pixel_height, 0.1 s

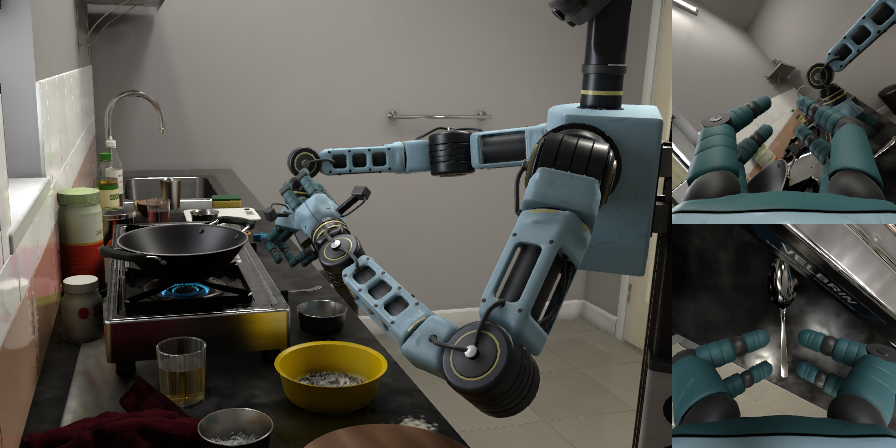R -85 429 1452, -11 99 -13, -76 0 65, 24, tips 19 -20 109, 19 20 109, -19 20 109, -19 -20 109. L -50 222 1237, -32 -35 88, 57 67 48, 25, tips 18 21 131, 19 -21 131, -19 -21 131, -19 21 131. Camera 493, 0 22 97, 100 -2 0

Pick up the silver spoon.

R289271056500500500499t500500500i500500500m500500500r500500500 L304192262500500500499t500500500i500500500m500500500r500500500
